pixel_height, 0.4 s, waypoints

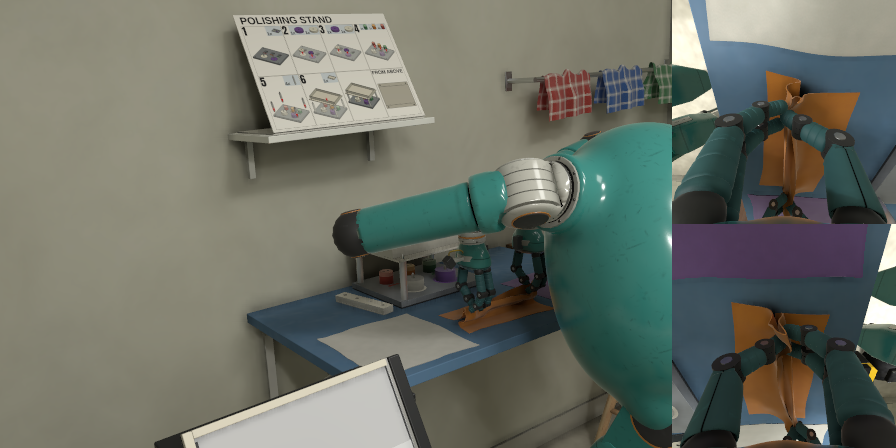R 429 513 1507, 1 100 0, 53 0 -85, 0, tips 0 -5 141, 12 6 144, -12 7 144. L 273 510 1393, 1 100 -1, -52 1 85, 0, tips 0 5 142, 12 -4 144, -12 -6 145. Base. Camera 558, -2 21 98, 100 7 0

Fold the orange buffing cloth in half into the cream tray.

R533292031t500517489i500486492m500483492 L479312034500500500500t500480488i500515493m500517491 B500500500
